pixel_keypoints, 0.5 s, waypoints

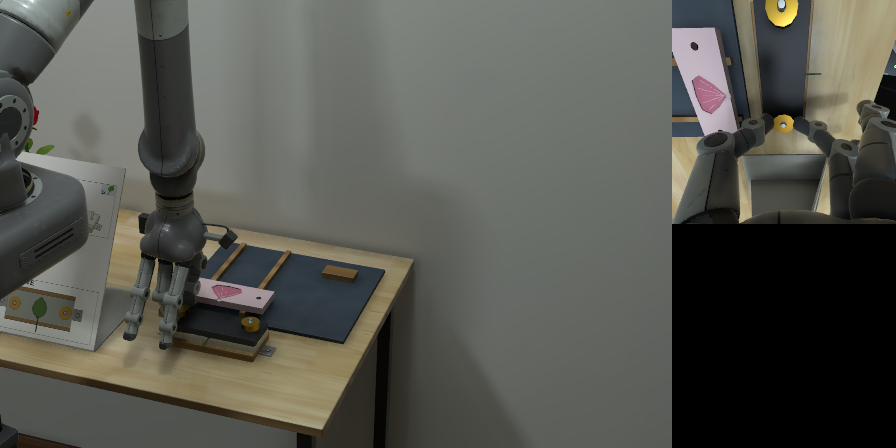R -256 130 1840, -2 88 47, -37 43 -82, 24, tips 0 -26 176, 30 102 173, 0 22 178, -30 108 171. Camera 1801, 2 -88 -47

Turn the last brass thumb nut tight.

R341518500355605500334625499t500496500i500504498m500504500r500501499
